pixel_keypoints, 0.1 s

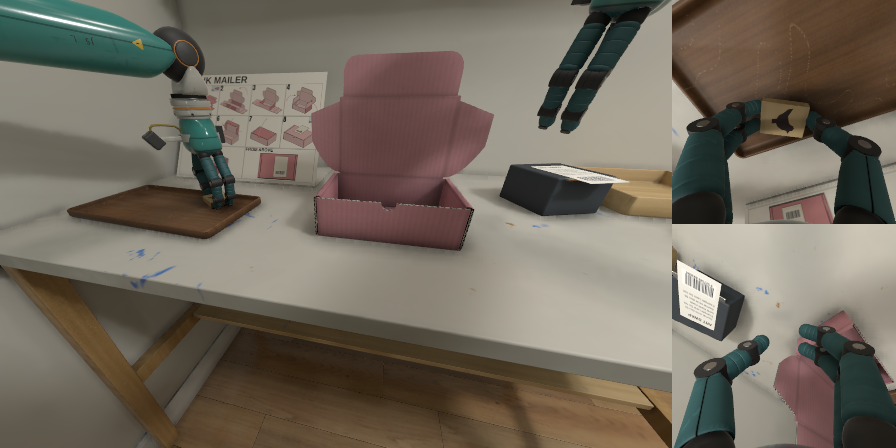R 291 -139 282, 3 77 63, -79 41 -46, 32, tips 0 -25 146, 12 24 146, -12 24 146. L -249 -57 463, 0 89 46, -75 -30 59, 45, tips 0 31 145, 12 -30 146, -12 -32 146. Base. Head 12 28. Camera 988, 0 -88 -47

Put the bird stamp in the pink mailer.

R809132500735328504721341496t500500500i500500500m500500500 L361353484373444477384452495t500487497i500510498m500510498 B500500500
